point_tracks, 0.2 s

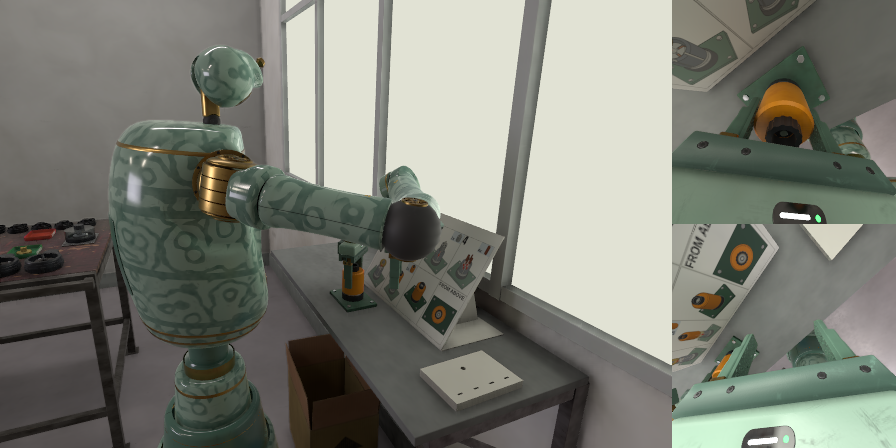R 139 119 927, 0 96 27, -22 26 -94, 80. L 50 162 1166, -1 96 28, -41 25 -88, 64. Base. Camera 1404, 1 -96 -28
0: (397.1, 224.8, 0.895)
1: (396.4, 266.6, 0.975)
2: (393.0, 283.3, 0.880)
10: (353.1, 239.4, 1.133)
11: (346.7, 283.9, 1.130)
12: (357.5, 273.3, 1.203)
base: (0.000, 0.000, 0.000)

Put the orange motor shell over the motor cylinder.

0: (397.2, 224.7, 0.895)
1: (396.5, 266.5, 0.974)
2: (393.0, 283.2, 0.880)
10: (353.3, 239.2, 1.133)
11: (344.2, 282.1, 1.140)
12: (360.3, 274.6, 1.193)
